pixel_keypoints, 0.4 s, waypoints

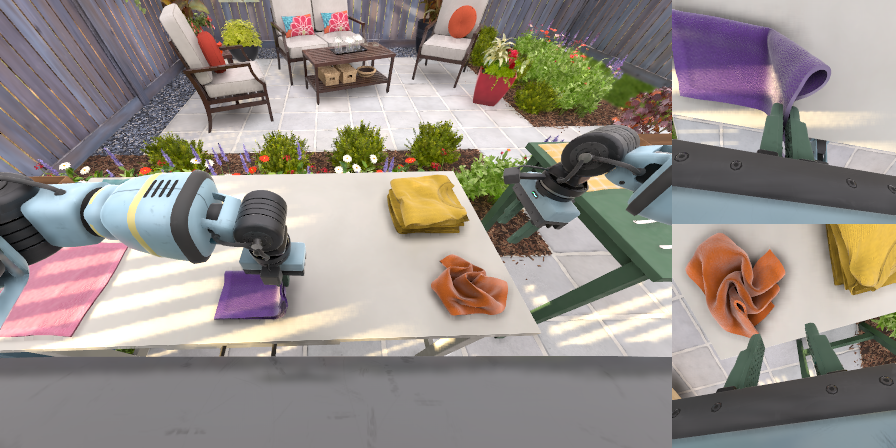R 403 10 530, -9 61 79, 5 -79 62, 47. L -118 125 505, -4 62 78, 100 3 2, 5. Base. Head 0 52. Camera 1361, 0 -62 -78

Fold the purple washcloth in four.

R714449500 L405537483431581484422580488 E501500
